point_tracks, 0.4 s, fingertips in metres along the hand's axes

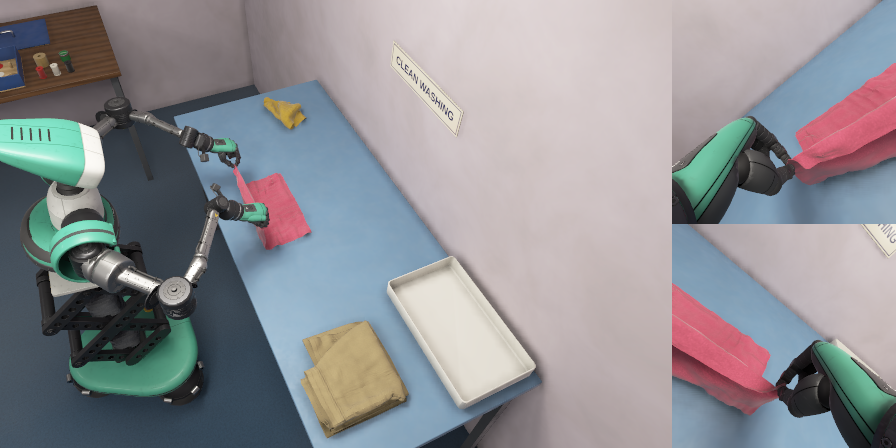R -258 1 1772, 14 57 81, 89 -42 14, 0, tips 12 45 121, 17 52 124, 6 45 63, -10 43 56, -22 42 51. L -388 -228 1957, 14 57 81, -89 43 -14, 0, tips 16 -39 123, 17 -53 124, 7 -45 62, -10 -43 56, -22 -42 51. Base. Camera 2320, 2 -63 -77
0: (251.2, 202.3, 1.675)
1: (258.0, 224.4, 1.771)
2: (263.3, 222.0, 1.774)
3 thumb: (0.012, 0.045, 0.121)
4 index: (0.017, 0.052, 0.124)
5 middle: (0.006, 0.045, 0.063)
6 ring: (-0.010, 0.043, 0.056)
7 little: (-0.022, 0.042, 0.051)
10: (223.4, 141.5, 1.859)
11: (231.0, 164.4, 1.955)
12: (235.8, 162.2, 1.958)
13 thumb: (0.016, -0.039, 0.123)
14 index: (0.017, -0.053, 0.124)
15 middle: (0.007, -0.045, 0.062)
16 ring: (-0.010, -0.043, 0.056)
17 little: (-0.022, -0.042, 0.051)
base: (0.000, 0.000, 0.000)

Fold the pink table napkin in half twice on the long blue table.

0: (242.6, 205.2, 1.667)
1: (249.8, 227.3, 1.762)
2: (255.1, 224.9, 1.765)
3 thumb: (0.019, 0.070, 0.108)
4 index: (0.023, 0.024, 0.107)
6 ring: (-0.011, 0.042, 0.056)
10: (215.4, 143.9, 1.851)
11: (223.3, 166.8, 1.947)
12: (228.2, 164.6, 1.950)
13 thumb: (0.020, -0.070, 0.108)
14 index: (0.023, -0.026, 0.109)
16 ring: (-0.011, -0.043, 0.056)
17 little: (-0.021, -0.042, 0.050)
base: (0.028, 0.000, 0.001)
